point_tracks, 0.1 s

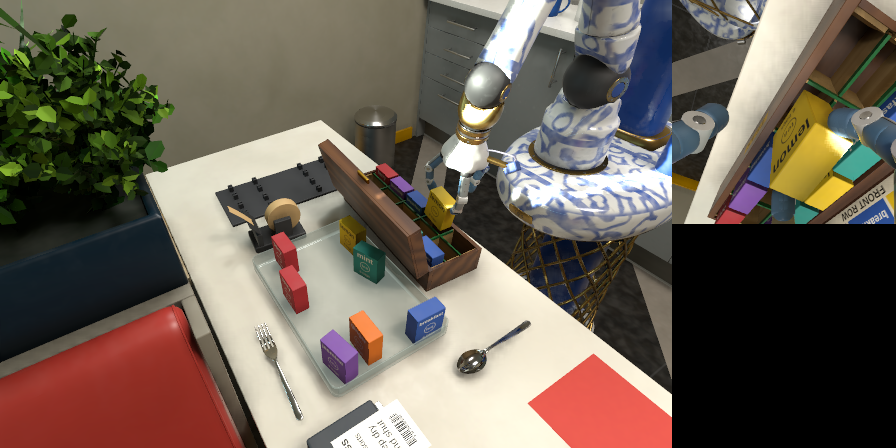R 246 -64 875, -2 66 75, -89 32 -32, 73, tips 0 -50 146, 36 21 147, -37 21 147. Base. Camera 674, -4 -75 -66
0: (466.1, 147.3, 0.786)
1: (468.8, 186.3, 0.890)
2: (433.5, 199.6, 0.860)
3: (0.000, -0.050, 0.146)
4: (0.036, 0.021, 0.147)
5: (-0.037, 0.021, 0.147)
base: (0.000, 0.000, 0.000)

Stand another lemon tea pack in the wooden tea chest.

0: (466.7, 151.2, 0.788)
1: (466.4, 190.7, 0.890)
2: (436.8, 201.9, 0.865)
4: (0.026, 0.019, 0.146)
5: (-0.027, 0.018, 0.145)
